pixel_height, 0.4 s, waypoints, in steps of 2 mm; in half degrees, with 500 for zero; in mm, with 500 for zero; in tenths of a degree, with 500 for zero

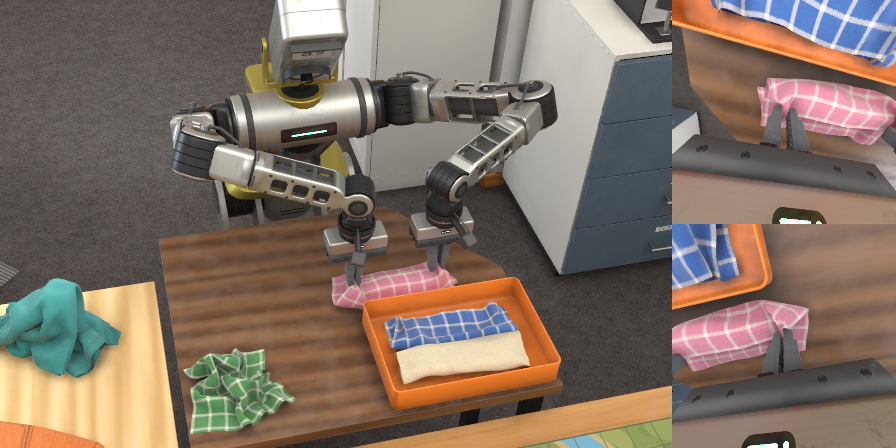R 63 1313 1292, 0 100 0, -97 0 -26, 3. L 225 1311 1334, 0 100 0, -97 0 -25, 9. Base. Camera 2164, 1 67 74, 100 -2 0

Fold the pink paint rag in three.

R348273417500499500501 L429257418500499500499 B500500500
